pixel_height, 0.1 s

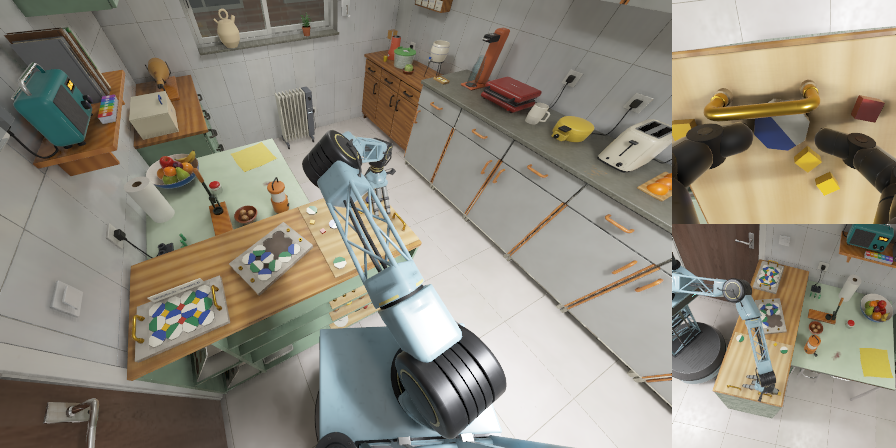R 180 872 852, 0 100 0, 31 0 -95, 53, tips 0 -39 161, 30 124 158, 0 37 163, -30 125 157. Base. Camera 907, 0 79 62, 100 0 0

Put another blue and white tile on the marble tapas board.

R371197031500500500501t500500500i500501499m500500500r500500500 B500500500
